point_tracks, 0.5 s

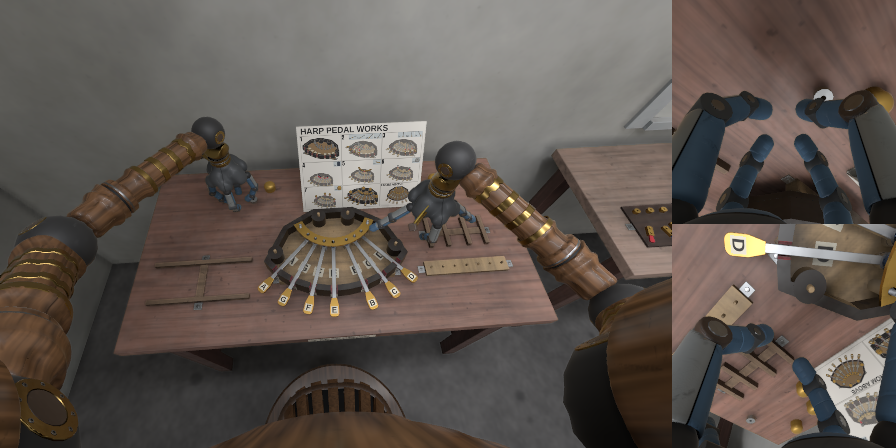R 248 6 901, -2 50 87, -10 -86 49, 38, tips 0 -29 179, 143 0 160, 0 28 179, -146 0 158. L -333 -87 1050, 1 54 84, -14 -83 54, 43, tips 0 31 179, 31 0 179, 0 -31 178, -31 0 179. Base. Head -4 58. Camera 934, 0 -53 -85
0: (432.1, 202.2, 0.797)
1: (422.6, 233.8, 0.886)
2: (417.9, 216.6, 0.915)
3: (0.000, -0.029, 0.179)
4: (0.143, 0.000, 0.160)
5: (0.000, 0.028, 0.179)
6: (-0.146, 0.000, 0.158)
10: (226.2, 173.6, 0.949)
11: (237.2, 190.3, 1.067)
12: (236.6, 204.9, 1.033)
13: (0.000, 0.031, 0.179)
14: (0.031, 0.000, 0.179)
15: (0.000, -0.031, 0.178)
16: (-0.031, 0.000, 0.179)
base: (0.000, 0.000, 0.000)
head: (-0.076, 1.013)

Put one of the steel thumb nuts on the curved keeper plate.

0: (480.6, 194.9, 0.785)
1: (466.7, 228.3, 0.873)
2: (460.4, 211.2, 0.903)
4: (0.146, 0.000, 0.157)
5: (0.000, 0.029, 0.179)
6: (-0.145, 0.000, 0.158)
10: (242.2, 169.8, 1.008)
11: (249.8, 185.6, 1.126)
12: (251.6, 199.2, 1.094)
